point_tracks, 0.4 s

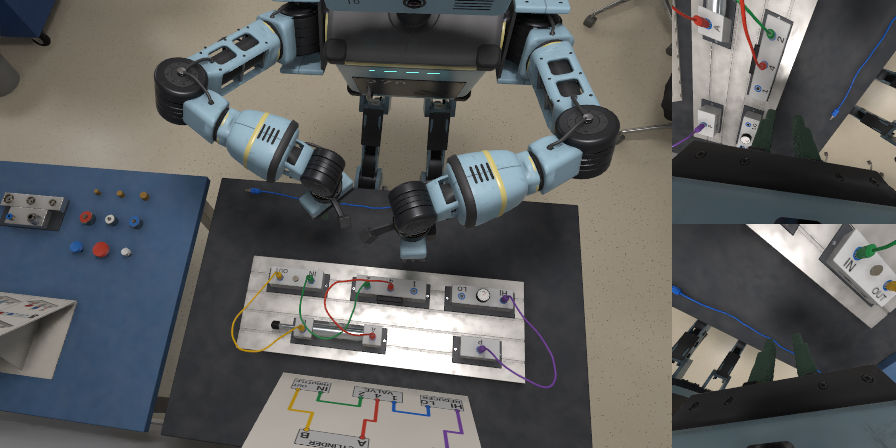R -15 -32 1112, 5 32 95, -76 62 -17, 25. L 158 49 1009, 14 37 92, 0 -93 38, 25. Base. Camera 1154, -9 -37 -92
0: (325.1, 189.0, 0.998)
1: (336.0, 203.3, 1.115)
2: (321.2, 215.2, 1.108)
10: (410.8, 225.5, 0.899)
11: (409.6, 236.5, 1.018)
12: (410.8, 256.6, 1.001)
base: (0.000, 0.000, 0.000)

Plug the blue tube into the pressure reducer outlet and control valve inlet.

0: (304.4, 180.8, 1.022)
1: (307.2, 188.8, 1.144)
2: (295.5, 203.0, 1.133)
10: (401.8, 200.6, 0.934)
11: (413.0, 213.7, 1.047)
12: (413.2, 232.9, 1.031)
